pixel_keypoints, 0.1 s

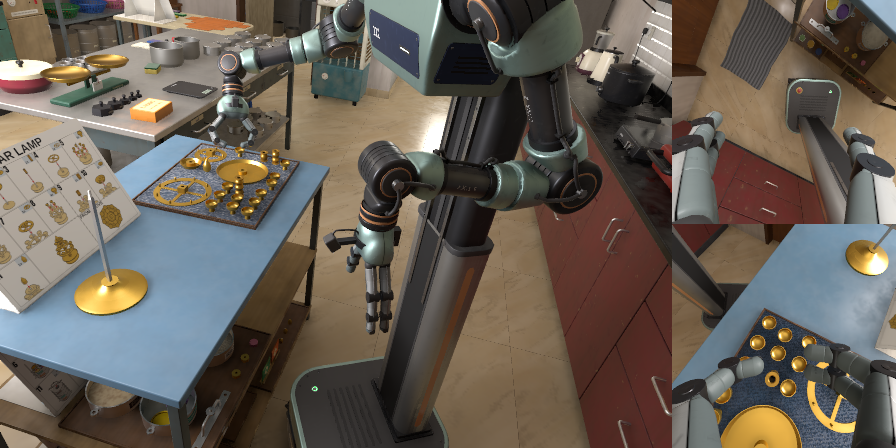R -295 -219 1290, 1 100 2, -94 2 -35, 38, tips 0 -28 130, 12 27 131, -12 27 131. L 48 119 771, -11 83 55, -26 -55 79, 126, tips 0 75 145, 12 -74 147, -12 -74 147. Base. Camera 1526, 10 -83 -55

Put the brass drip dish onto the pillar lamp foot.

R405318536411379526388374532t500500499i500500500m500500500 L537516500 B500500500
